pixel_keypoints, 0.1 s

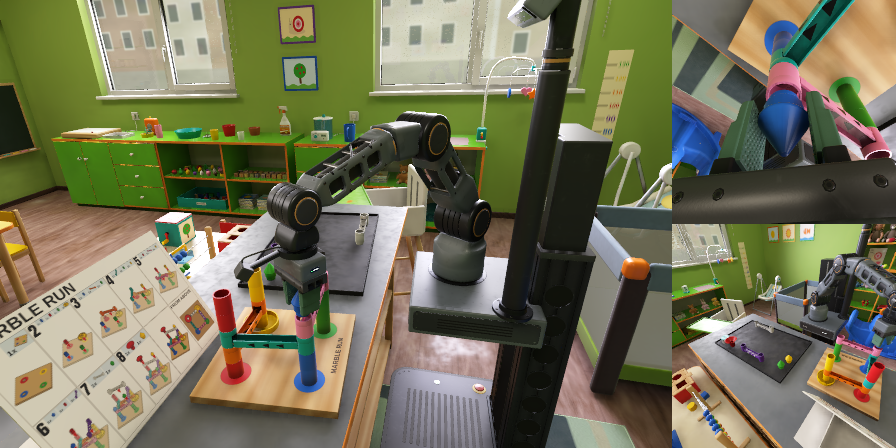R -63 143 713, 4 92 39, -63 -28 72, 38. Base. Camera 624, -4 -92 -40

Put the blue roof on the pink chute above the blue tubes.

R461530503469620523463613484 B500500500
